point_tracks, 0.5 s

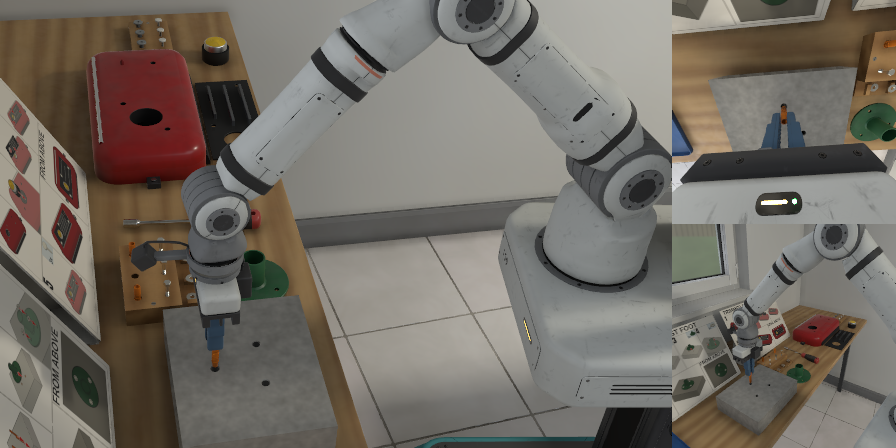R -161 148 1294, -9 77 63, -24 -63 74, 9. Base. Camera 1065, 7 -78 -63
0: (213.9, 267.4, 1.219)
1: (214.8, 343.0, 1.283)
2: (211.6, 327.5, 1.305)
base: (0.000, 0.000, 0.000)

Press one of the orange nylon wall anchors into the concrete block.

0: (213.7, 288.3, 1.242)
1: (214.1, 359.2, 1.310)
2: (211.9, 348.3, 1.325)
